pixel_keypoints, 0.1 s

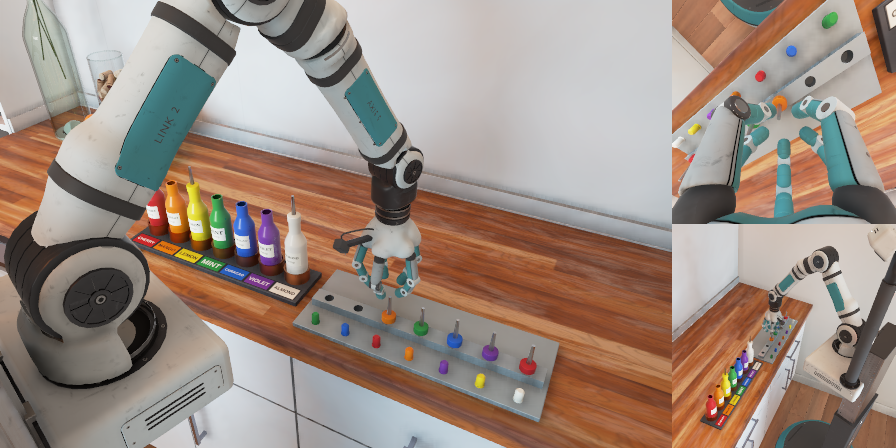R 96 109 1001, 0 82 57, 47 -50 73, 41, tips 0 -28 147, 27 -9 146, 17 23 146, -17 23 147, -27 -9 147. Base. Camera 774, -1 -82 -57

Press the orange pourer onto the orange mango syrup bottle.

R557517502547610500561579504t500500500i501499500m500500500r500500500l500500500 B500500500
